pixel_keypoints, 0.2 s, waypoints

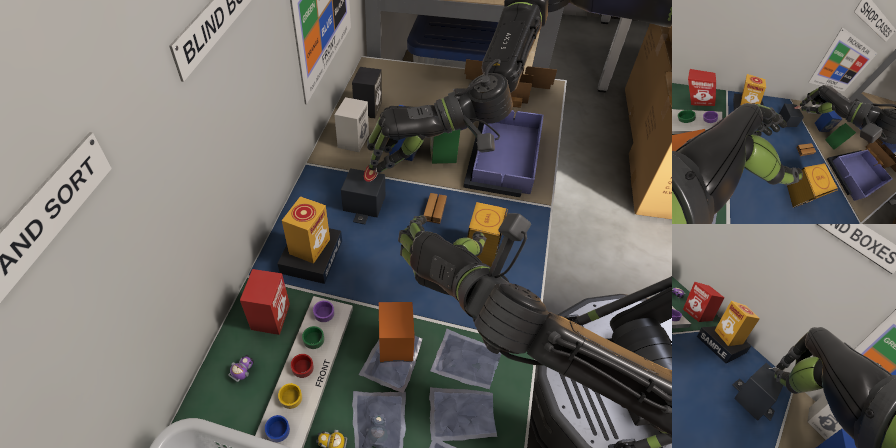R 73 -107 989, -48 63 61, -88 -29 -39, 0, tips 15 39 124, 17 51 125, 6 44 65, -10 42 58, -21 41 53. L 169 11 832, 33 -31 89, 94 22 -27, 72, tips 15 -3 124, 21 -90 125, 4 -90 126, -13 -91 122, -28 -92 108. Base. Camera 789, -7 -65 -75

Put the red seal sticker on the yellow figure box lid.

R579332497544409496535404496t500503499i500497499m500500501r500500501l500499502 L597553500640519501582499499t500500500i500500500m500499500r500500500l500500500 B500500500
